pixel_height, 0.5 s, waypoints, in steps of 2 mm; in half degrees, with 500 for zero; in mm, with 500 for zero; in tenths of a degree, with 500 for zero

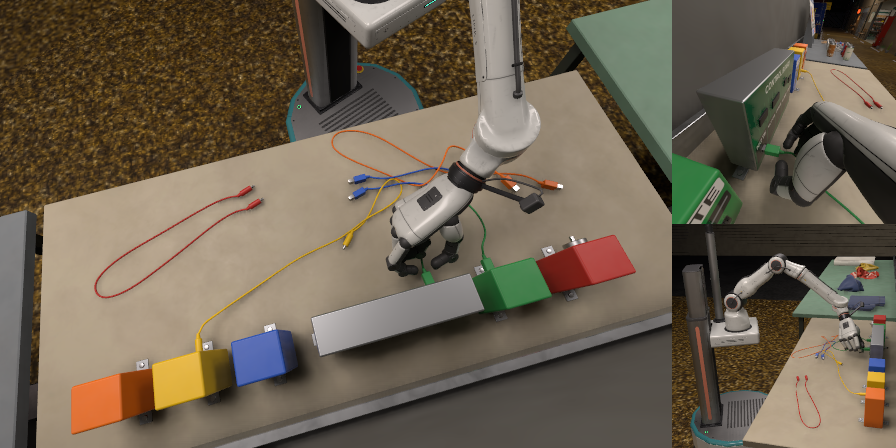R 150 661 128, 12 87 -48, -97 0 -25, 12, tips 24 43 155, 25 91 157, 9 62 105, -14 57 94, -31 55 85. Base. Camera 1510, -4 94 33, 100 4 0

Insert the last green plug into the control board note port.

R422269424500500500496t500505500i500495500m500500500r500500500l500500500 B500500500
